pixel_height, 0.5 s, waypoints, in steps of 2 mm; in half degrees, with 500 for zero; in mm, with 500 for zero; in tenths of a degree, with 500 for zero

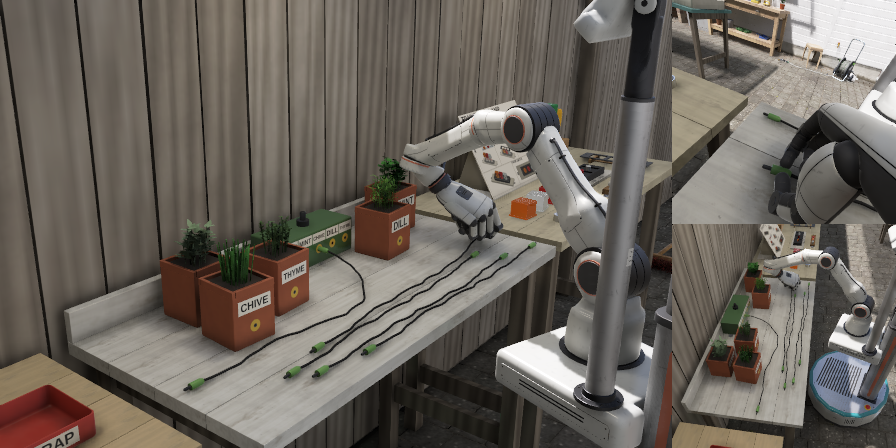R 402 704 1926, 24 93 28, 81 -4 -58, 0, tips 24 50 154, 26 79 157, 9 62 94, -14 57 85, -30 57 76. Base. Camera 1573, 0 33 95, 100 0 0

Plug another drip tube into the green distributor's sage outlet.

R460214475499475505500t501506497i501493497m500502495r499503495l500502496 B500500500
